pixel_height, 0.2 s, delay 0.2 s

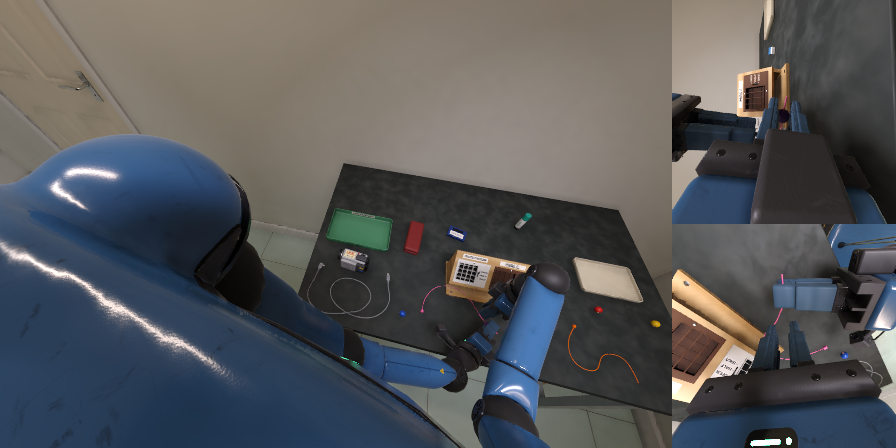R 442 760 230, -13 99 -1, -70 -10 -71, 18. L 461 806 193, 78 28 57, -21 96 -18, 18. Base. Camera 855, 0 81 58, 100 0 0

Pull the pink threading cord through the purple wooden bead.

R509326112494513495500 L489327048500500500482 B500500500
